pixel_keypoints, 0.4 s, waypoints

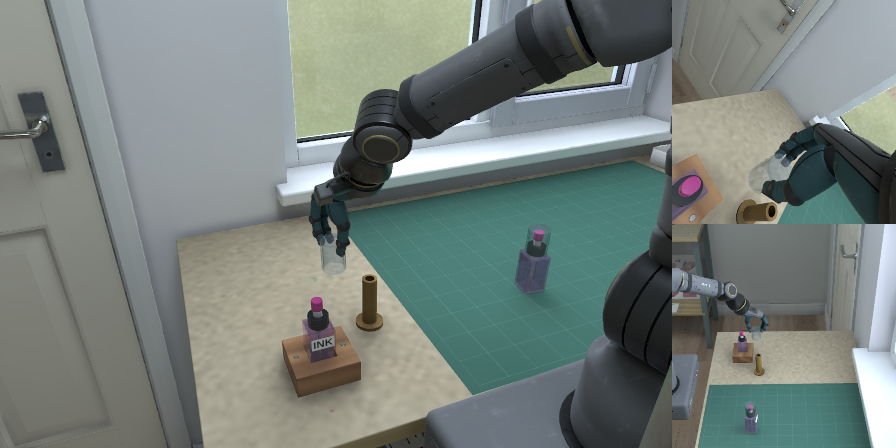R -5 26 703, 4 89 45, -51 -37 77, 28, tips 13 18 104, 20 59 105, 6 59 105. Base. Camera 518, -3 -88 -47

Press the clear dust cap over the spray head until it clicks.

R474428386484567403473549392t502522494i499488497m500490497 B500500500
